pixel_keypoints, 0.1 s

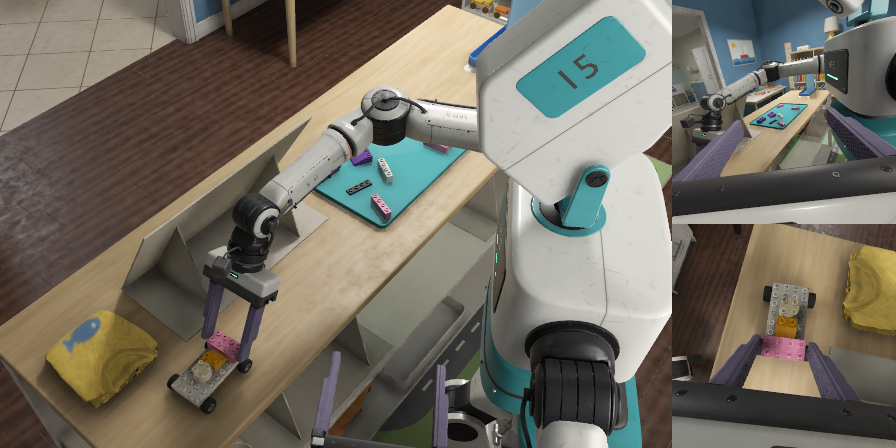R -199 213 1230, -26 88 40, -82 -42 39, 72. L 68 195 908, 15 -67 73, 99 11 -10, 128. Base. Camera 1099, 0 -68 -73

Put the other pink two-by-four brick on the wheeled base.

R403581491411686490370646492 L541839500605727500495706500 B500500500
